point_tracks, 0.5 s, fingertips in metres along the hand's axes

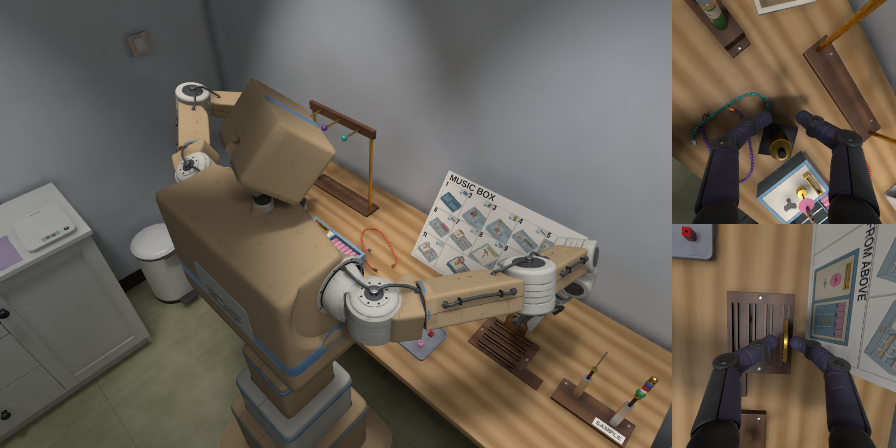R 484 245 1149, -19 54 82, 71 -50 50, 13, tips 0 -15 146, 0 14 146. L -160 -184 1542, 16 48 86, 97 -24 -4, 28, tips 0 23 146, 0 -22 147. Base. Camera 1069, -4 -73 -69
0: (545.7, 298.0, 1.051)
1: (515.6, 320.0, 1.141)
2: (521.9, 312.3, 1.157)
3 thumb: (0.000, -0.015, 0.146)
4 index: (0.000, 0.014, 0.146)
10: (280.5, 149.5, 1.438)
11: (296.1, 169.1, 1.541)
12: (283.0, 172.4, 1.543)
13 thumb: (0.000, 0.023, 0.146)
14 index: (0.000, -0.022, 0.147)
base: (0.000, 0.000, 0.000)

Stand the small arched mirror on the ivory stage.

0: (546.3, 298.0, 1.051)
1: (517.6, 318.1, 1.145)
2: (521.4, 313.5, 1.155)
3 thumb: (0.000, -0.005, 0.146)
4 index: (0.000, 0.005, 0.147)
10: (280.5, 149.5, 1.438)
11: (296.2, 169.1, 1.541)
12: (282.9, 172.5, 1.543)
14 index: (0.000, -0.023, 0.147)
